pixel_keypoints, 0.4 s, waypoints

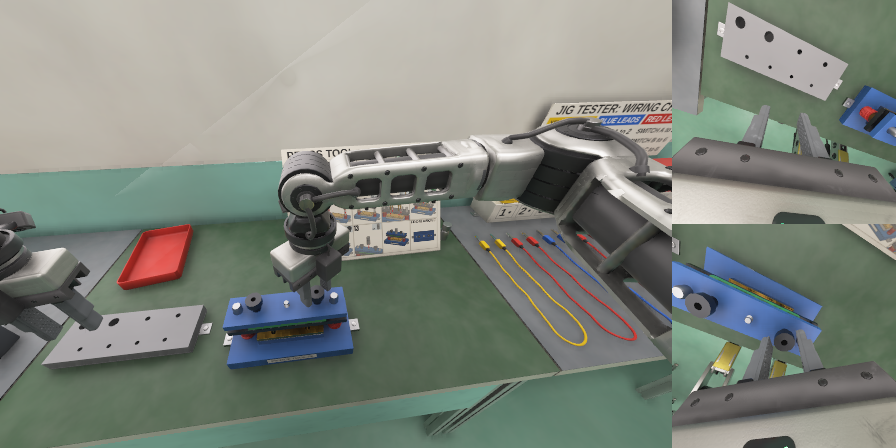R -34 116 400, 0 78 63, 70 -44 56, 34. L -381 145 331, 0 78 63, 96 -18 22, 39. Base. Camera 477, 0 -78 -62

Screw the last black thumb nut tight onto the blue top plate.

R475522500471616490488581509 B500500500
